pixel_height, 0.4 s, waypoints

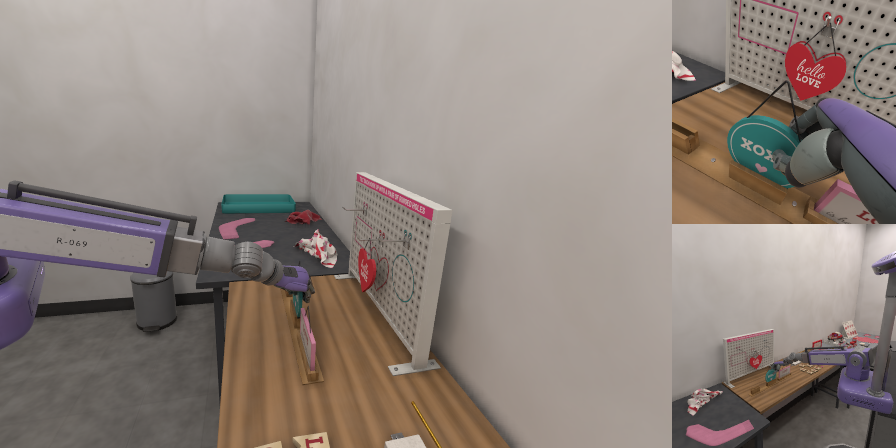R -88 462 840, 0 89 45, 93 -17 33, 4, tips 17 48 119, 22 69 123, 4 65 125, -13 68 119, -27 70 108. Base. Camera 567, 2 29 96, 100 -6 0

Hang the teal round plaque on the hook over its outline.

R295288115500500500496t501510495i500497499m500491497l500499500
